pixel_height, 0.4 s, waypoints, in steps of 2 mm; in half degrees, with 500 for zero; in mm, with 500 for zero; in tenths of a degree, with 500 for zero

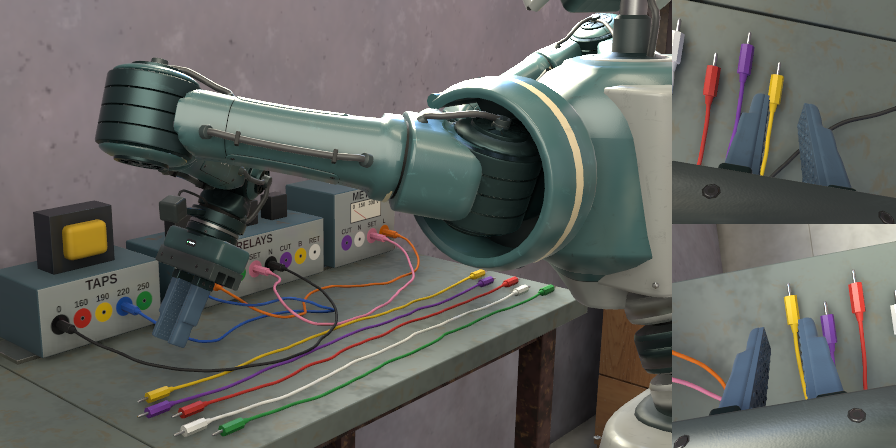R 213 395 1484, 31 87 38, 77 1 -64, 23. L -196 397 1051, -37 86 -35, -69 0 72, 23. Base. Camera 1253, 0 24 97, 100 0 0

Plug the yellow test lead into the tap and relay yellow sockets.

R472259407500506499500 L165368407501492499500 B500500500
